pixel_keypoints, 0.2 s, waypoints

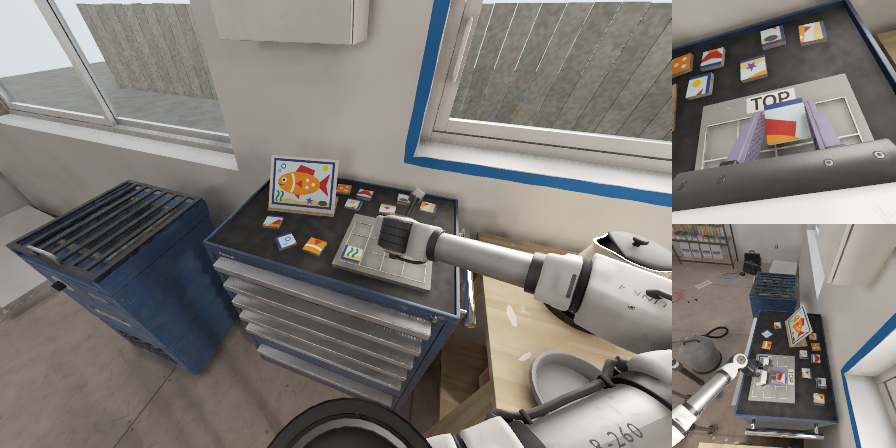R 173 10 671, 26 -4 96, 94 23 -24, 49. Base. Camera 1468, 0 -75 -66

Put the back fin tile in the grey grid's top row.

R563513510554504506575510509
